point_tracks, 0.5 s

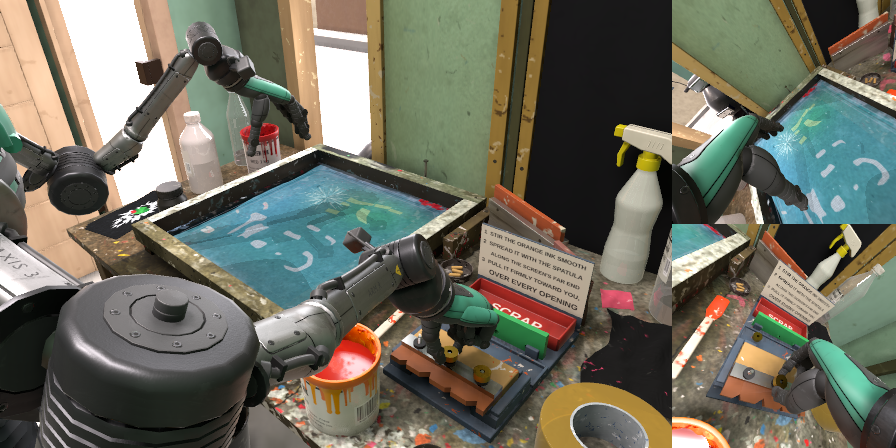R 154 171 709, 6 86 51, 83 -32 45, 7, tips 16 31 124, 17 62 125, 7 44 64, -9 41 57, -21 40 51. L -107 -155 988, 7 86 51, -81 35 -48, 96, tips 15 12 123, 21 -106 124, 4 -106 125, -13 -107 122, -28 -104 102. Base. Camera 597, -7 -86 -51
0: (454.2, 277.7, 0.648)
1: (441.7, 354.1, 0.703)
2: (456.6, 345.3, 0.715)
3: (0.016, 0.031, 0.124)
4: (0.017, 0.062, 0.125)
5: (0.007, 0.044, 0.064)
6: (-0.009, 0.041, 0.057)
7: (-0.021, 0.040, 0.051)
10: (269.7, 76.7, 0.927)
11: (250.7, 149.2, 0.960)
12: (303.9, 132.5, 1.016)
13: (0.015, 0.012, 0.123)
14: (0.021, -0.106, 0.124)
15: (0.004, -0.106, 0.125)
16: (-0.013, -0.107, 0.122)
17: (-0.028, -0.104, 0.102)
base: (0.000, 0.000, 0.000)

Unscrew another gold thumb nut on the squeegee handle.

0: (453.9, 279.8, 0.645)
1: (447.4, 356.7, 0.699)
2: (449.8, 346.3, 0.715)
3: (0.016, 0.044, 0.120)
4: (0.018, 0.046, 0.120)
5: (0.007, 0.045, 0.063)
6: (-0.011, 0.042, 0.056)
7: (-0.021, 0.041, 0.051)
10: (269.8, 76.7, 0.927)
11: (250.8, 149.2, 0.961)
12: (303.9, 132.4, 1.016)
base: (0.000, 0.000, -0.001)
